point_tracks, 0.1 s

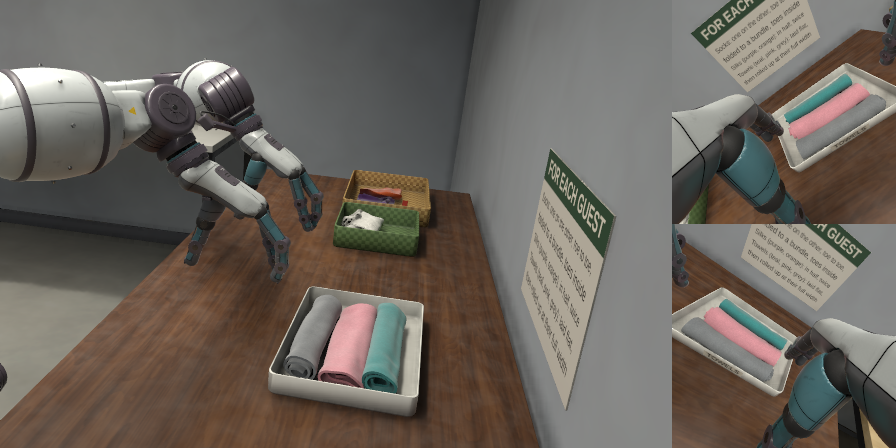R -162 61 1012, -8 94 32, 99 12 -11, 119, tips 22 -14 152, 30 128 154, 6 130 154. L -119 -15 1235, -8 94 32, -97 -15 17, 119, tips 21 13 152, 30 -128 154, 6 -130 155. Base. Camera 1402, 9 -94 -33
0: (236.7, 189.2, 0.973)
1: (192.6, 255.3, 1.019)
2: (276.4, 266.6, 1.004)
3: (0.022, -0.014, 0.152)
4: (0.030, 0.128, 0.154)
5: (0.006, 0.130, 0.154)
10: (277.4, 155.7, 1.196)
11: (240.5, 210.4, 1.247)
12: (308.4, 220.6, 1.223)
13: (0.021, 0.013, 0.152)
14: (0.030, -0.128, 0.154)
15: (0.006, -0.130, 0.155)
base: (0.000, 0.000, 0.000)

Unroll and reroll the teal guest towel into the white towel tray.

0: (211.6, 187.5, 0.969)
1: (168.3, 253.1, 1.017)
2: (251.5, 265.6, 1.000)
4: (0.030, 0.129, 0.154)
5: (0.006, 0.129, 0.154)
10: (259.1, 152.4, 1.208)
11: (222.7, 206.5, 1.258)
12: (289.9, 216.7, 1.236)
13: (0.021, 0.014, 0.152)
14: (0.030, -0.129, 0.154)
15: (0.006, -0.130, 0.154)
